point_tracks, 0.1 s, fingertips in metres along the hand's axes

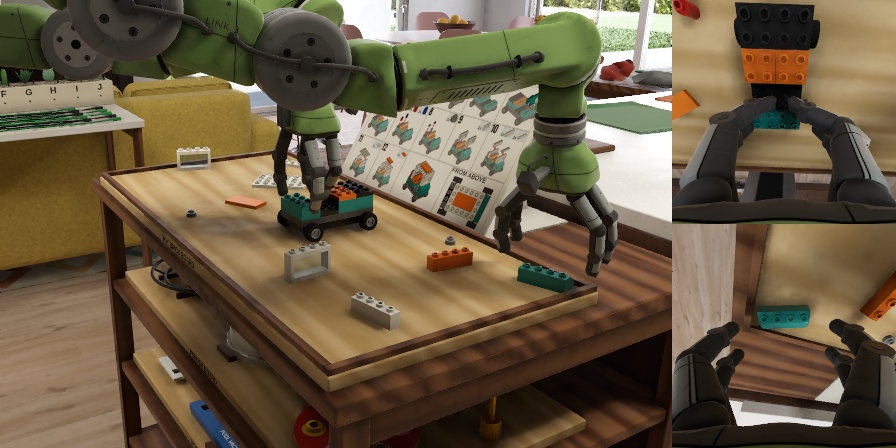R 278 31 938, 9 89 45, -78 -22 58, 100, tips 18 -58 147, 18 59 147, -18 59 147, -18 -59 147. L -40 -48 1086, -1 94 34, 55 29 -79, 8, tips 19 10 145, 18 -15 146, -18 -46 149, -18 44 150. Base. Camera 404, 1 -94 -34
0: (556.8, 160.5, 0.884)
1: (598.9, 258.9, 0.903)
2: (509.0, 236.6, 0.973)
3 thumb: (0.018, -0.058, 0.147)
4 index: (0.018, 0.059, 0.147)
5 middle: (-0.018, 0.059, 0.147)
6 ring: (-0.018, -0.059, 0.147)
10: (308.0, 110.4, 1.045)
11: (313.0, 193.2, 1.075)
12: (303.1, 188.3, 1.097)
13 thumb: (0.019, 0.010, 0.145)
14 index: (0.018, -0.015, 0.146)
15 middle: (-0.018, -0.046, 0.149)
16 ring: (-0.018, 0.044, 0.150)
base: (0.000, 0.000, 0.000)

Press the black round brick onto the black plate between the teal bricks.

0: (557.1, 162.2, 0.885)
1: (598.8, 260.6, 0.904)
2: (509.5, 237.9, 0.974)
3 thumb: (0.018, -0.059, 0.148)
4 index: (0.018, 0.057, 0.147)
5 middle: (-0.018, 0.057, 0.147)
6 ring: (-0.018, -0.057, 0.147)
10: (307.9, 112.5, 1.046)
11: (311.5, 194.5, 1.079)
12: (304.5, 191.0, 1.094)
13 thumb: (0.019, -0.017, 0.129)
14 index: (0.018, 0.026, 0.119)
15 middle: (-0.018, -0.058, 0.147)
16 ring: (-0.018, 0.055, 0.147)
